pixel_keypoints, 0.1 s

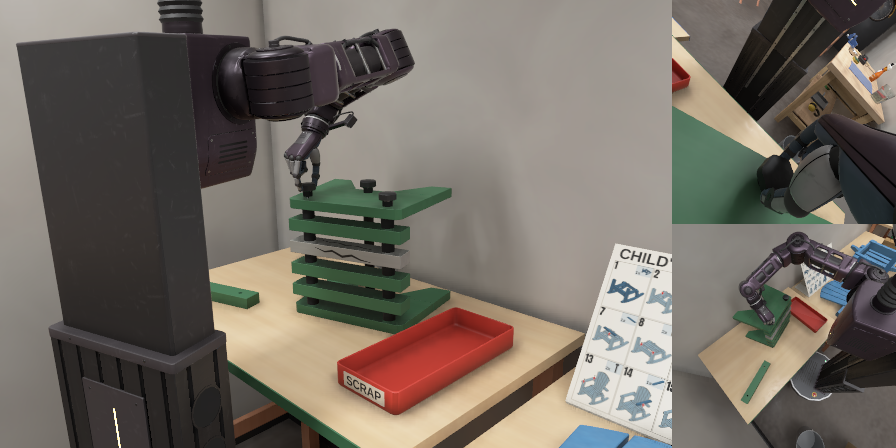R -65 -89 1285, 8 95 31, -68 28 -68, 18, tips 13 18 105, 13 60 105, 6 38 52, -9 36 47, -18 35 42. Base. Camera 1290, -4 -97 -26

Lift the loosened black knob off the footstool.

R466359499474437496467441503t502514497i501486497m500500500r500499500l500500500
